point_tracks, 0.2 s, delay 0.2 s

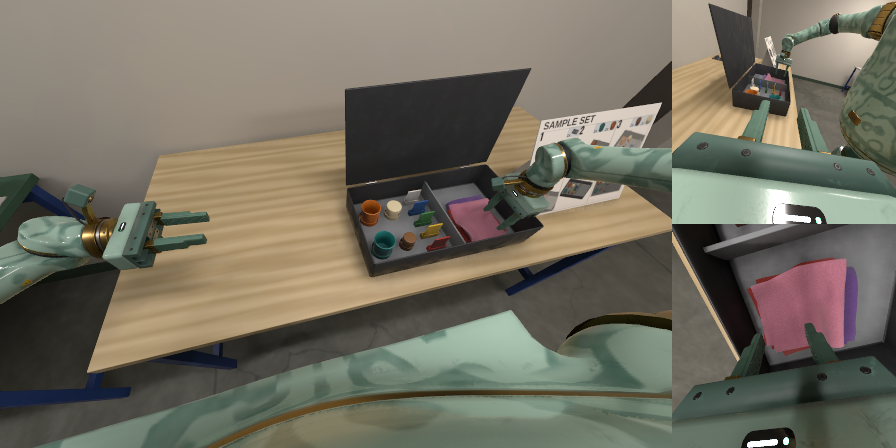R 461 -21 647, -5 55 84, -22 -82 52, 56. L -249 7 408, 97 -11 21, 22 80 -57, 40. Base. Head -14 55. Camera 604, 0 -57 -82
0: (526.6, 187.6, 0.546)
1: (502.8, 226.8, 0.627)
2: (487.0, 205.4, 0.666)
10: (121.4, 235.1, 0.383)
11: (196.4, 240.7, 0.391)
12: (200.6, 214.3, 0.425)
base: (0.000, 0.000, 0.000)
head: (-0.242, 0.961)

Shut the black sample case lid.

0: (541.0, 168.6, 0.499)
1: (516.2, 214.4, 0.576)
2: (497.6, 192.9, 0.619)
10: (121.2, 235.1, 0.383)
11: (196.3, 240.8, 0.391)
12: (200.5, 214.4, 0.425)
